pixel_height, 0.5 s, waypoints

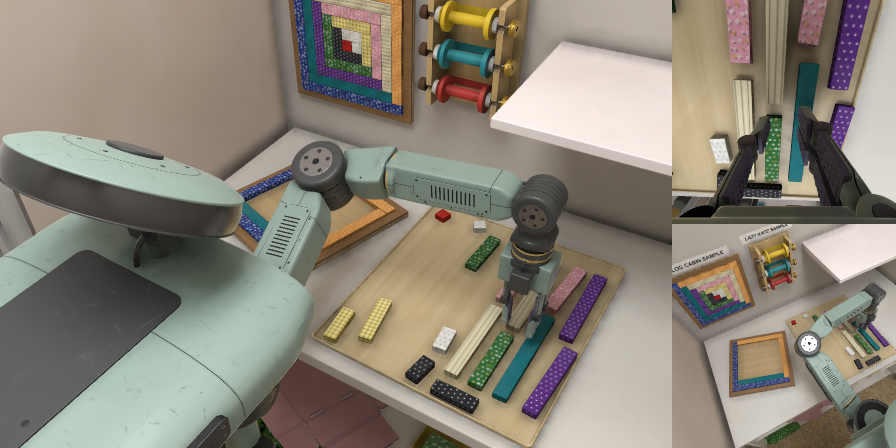R 264 875 801, -1 100 0, 85 1 -53, 34. Base. Camera 939, -4 63 78, 100 6 0

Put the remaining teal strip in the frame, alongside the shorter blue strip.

R534327054500507499500
